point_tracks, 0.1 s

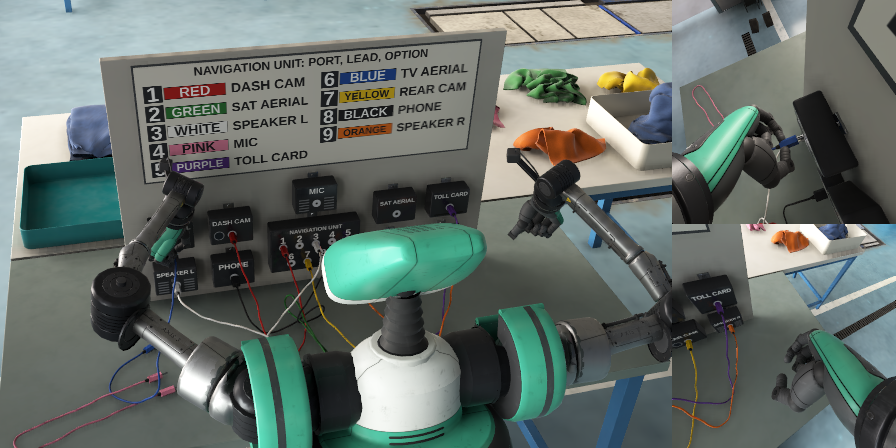R 376 25 1766, -45 73 52, 56 -23 80, 9, tips 18 30 106, 17 65 108, 7 43 74, -10 40 66, -22 39 59. L -342 67 1805, 26 49 83, 88 -48 0, 2, tips 18 -34 106, 18 -57 107, 6 -45 63, -11 -43 55, -22 -42 50. Base. Camera 1272, 3 -82 -57
0: (548.0, 192.1, 1.704)
1: (512.2, 236.8, 1.755)
2: (517.6, 233.5, 1.778)
3: (0.018, 0.030, 0.106)
4: (0.017, 0.065, 0.108)
5: (0.007, 0.043, 0.074)
6: (-0.010, 0.040, 0.066)
7: (-0.022, 0.039, 0.059)
10: (149.9, 226.9, 1.705)
11: (179.4, 251.8, 1.805)
12: (170.3, 256.7, 1.804)
13: (0.018, -0.034, 0.106)
14: (0.018, -0.057, 0.107)
15: (0.006, -0.045, 0.063)
16: (-0.011, -0.043, 0.055)
17: (-0.022, -0.042, 0.050)
base: (0.000, 0.000, 0.000)

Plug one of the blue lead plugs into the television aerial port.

0: (548.1, 192.2, 1.704)
1: (512.2, 236.8, 1.754)
2: (517.7, 233.5, 1.778)
5: (0.007, 0.044, 0.073)
6: (-0.010, 0.040, 0.065)
7: (-0.021, 0.039, 0.060)
10: (149.7, 226.5, 1.705)
11: (178.9, 251.5, 1.805)
12: (170.5, 256.1, 1.805)
13: (0.019, -0.043, 0.100)
14: (0.019, -0.051, 0.104)
15: (0.006, -0.045, 0.062)
17: (-0.021, -0.041, 0.051)
